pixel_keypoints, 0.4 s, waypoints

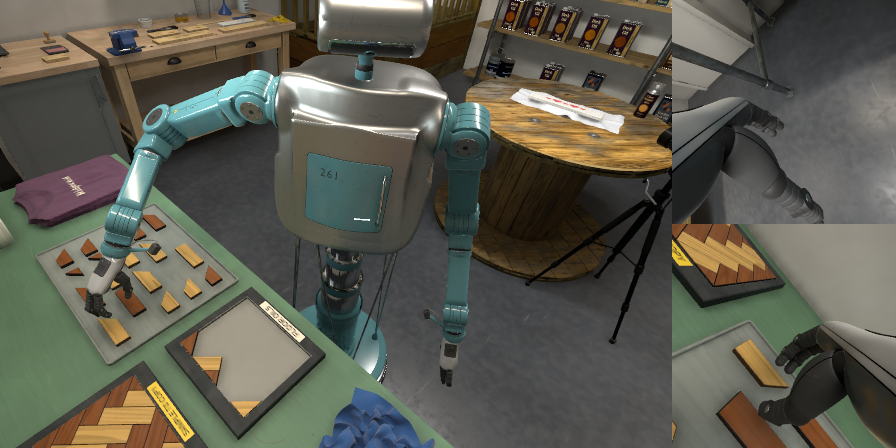R -558 202 944, -6 75 66, -49 55 -67, 48, tips 15 15 124, 24 78 125, 6 79 126. L 359 449 1200, 25 51 82, 22 -85 47, 96, tips 15 12 123, 21 -106 124, 4 -106 125. Base. Camera 1680, 7 -75 -66

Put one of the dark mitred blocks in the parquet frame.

R237552543268587536241610544t500500500m500500500 L609692500 B500500500
